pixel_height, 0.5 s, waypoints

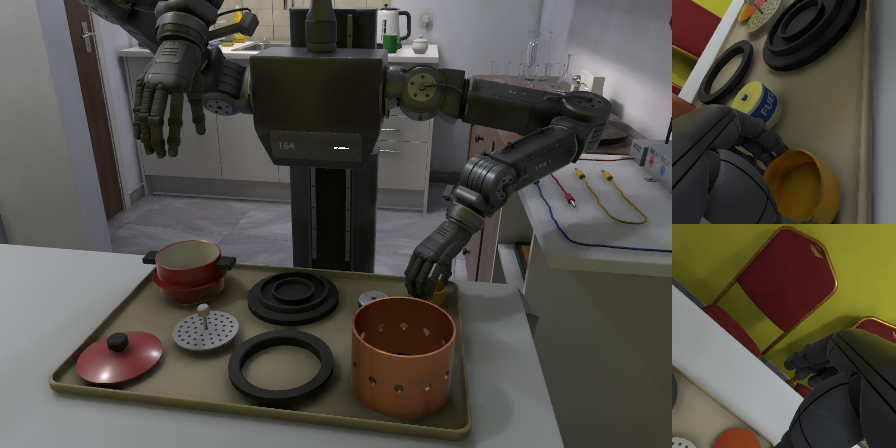R -191 179 658, 0 100 0, -16 0 -99, 81, tips 13 -10 103, 18 89 104, 3 90 105, -11 90 102, -24 88 86. L 159 470 783, 0 100 0, 86 0 51, 53, tips 13 -8 104, 18 -74 105, 3 -73 105, -10 -69 102, -23 -70 92. Base. Camera 503, 0 41 91, 100 0 0

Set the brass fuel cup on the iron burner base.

R184137324 L425270060500500500484t501484498i499511500m500506499r500502500l500501500 B500500500
